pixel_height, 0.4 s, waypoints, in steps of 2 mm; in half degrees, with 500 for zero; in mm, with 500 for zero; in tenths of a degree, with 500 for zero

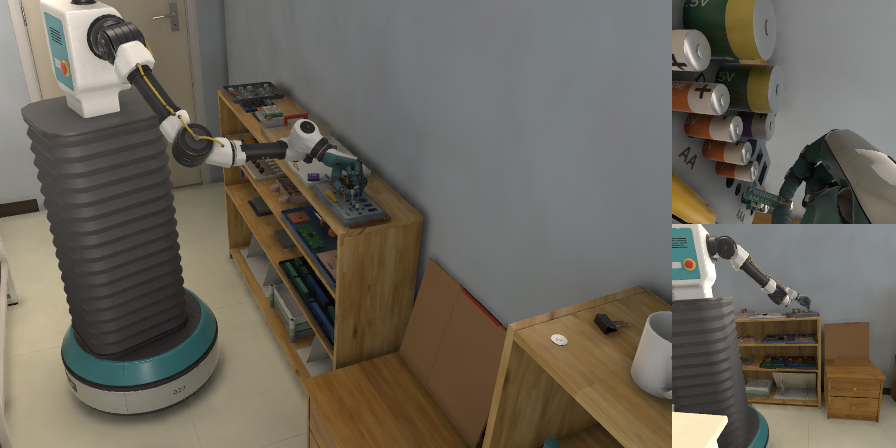R 72 789 1523, 24 64 -73, 96 -5 27, 0, tips 18 35 106, 19 54 108, 7 45 64, -10 42 58, -21 41 52. Base. Camera 1723, 1 50 86, 100 -3 0

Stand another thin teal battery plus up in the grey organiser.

R353196464500500496500t500503498i500496498m500500499r500501499l500500499 B500500500
